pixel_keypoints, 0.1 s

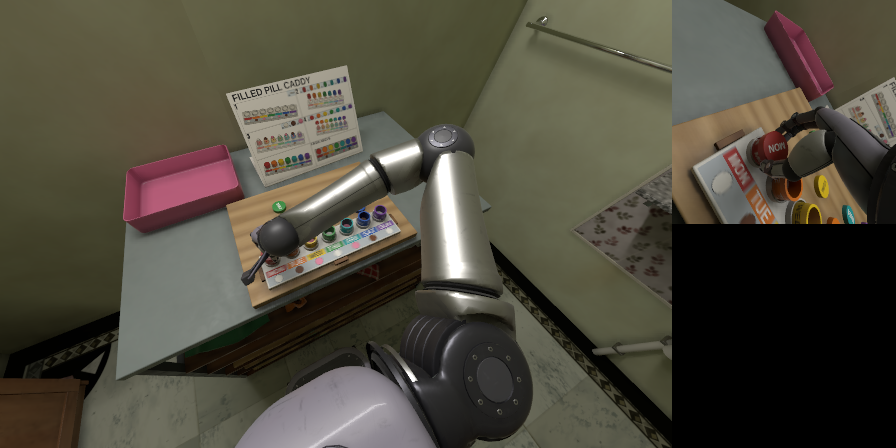R -172 71 573, 0 57 82, -68 -60 42, 37, tips 13 12 104, 20 62 105, 6 61 105, -8 36 47. Base. Head -26 55. Camera 590, 0 -57 -82

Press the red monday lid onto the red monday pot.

R419502505438549510428532499t501515497i499491499m500494498r500500500 B500500500
